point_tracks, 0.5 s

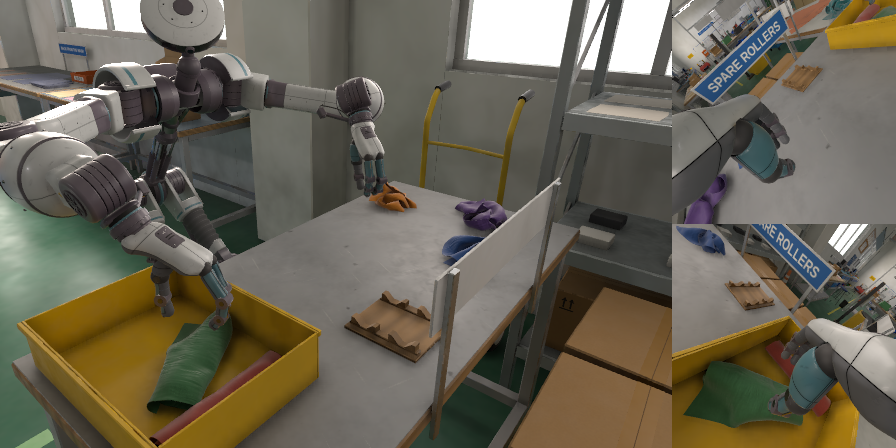R -246 148 832, 0 91 42, 98 9 -20, 74, tips 21 10 154, 30 105 155, 5 105 155. L 79 -102 1318, 0 91 42, -44 -38 81, 30, tips 21 -33 153, 29 -83 155, 6 -83 155. Base. Camera 1465, 1 -91 -42
0: (182.5, 247.2, 0.782)
1: (167.0, 305.9, 0.841)
2: (217.3, 312.7, 0.823)
3: (0.021, 0.010, 0.154)
4: (0.030, 0.105, 0.155)
5: (0.005, 0.105, 0.155)
10: (365.6, 142.4, 1.267)
11: (359.8, 182.6, 1.339)
12: (368.8, 188.4, 1.298)
13: (0.021, -0.033, 0.153)
14: (0.029, -0.083, 0.155)
15: (0.006, -0.083, 0.155)
base: (0.000, 0.000, 0.000)

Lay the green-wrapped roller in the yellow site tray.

0: (187.3, 261.5, 0.800)
1: (170.5, 318.8, 0.857)
2: (221.5, 323.3, 0.846)
3: (0.021, 0.011, 0.154)
10: (365.6, 142.3, 1.267)
11: (359.7, 182.5, 1.339)
12: (368.8, 188.4, 1.298)
